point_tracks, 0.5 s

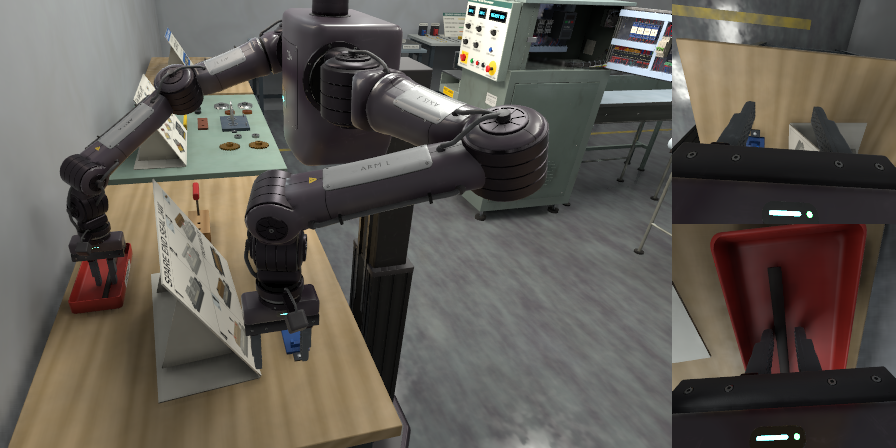R -562 135 1138, -4 87 49, -96 9 -25, 23. L -88 212 750, -4 87 49, -96 10 -25, 64. Base. Camera 725, 4 -87 -49
0: (95.2, 236.5, 1.079)
1: (115.1, 277.3, 1.144)
2: (95.7, 279.5, 1.133)
10: (279.2, 295.5, 0.691)
11: (254.3, 358.9, 0.739)
12: (305.9, 350.2, 0.760)
base: (0.000, 0.000, 0.000)

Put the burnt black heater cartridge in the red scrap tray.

0: (93.4, 229.3, 1.070)
1: (113.5, 270.8, 1.135)
2: (94.0, 272.9, 1.124)
10: (279.0, 295.6, 0.691)
11: (254.2, 358.9, 0.739)
12: (305.8, 350.2, 0.760)
